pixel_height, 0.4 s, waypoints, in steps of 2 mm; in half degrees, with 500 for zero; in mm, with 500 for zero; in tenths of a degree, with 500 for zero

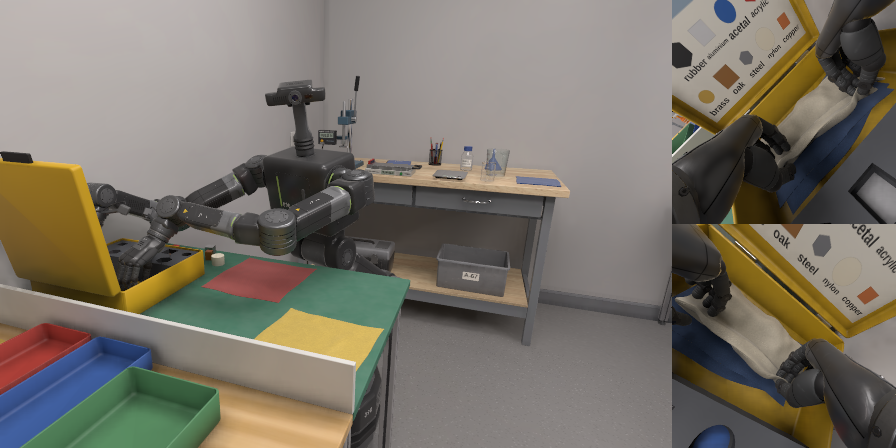R -670 488 1096, 7 98 19, -32 20 -93, 0, tips 16 44 122, 20 59 125, 4 58 125, -12 53 121, -28 55 109. L -524 490 1028, -8 100 -2, 60 7 80, 21, tips 15 -30 124, 21 -65 125, 4 -68 125, -13 -64 121, -27 -66 109. Base. Camera 1307, 1 29 96, 100 -2 0

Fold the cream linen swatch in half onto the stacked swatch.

R093273410t501512495i500490497m501495498r500500500l500500500 L135288405500500500496t500495499i500503500m500502500r500502500l500502500
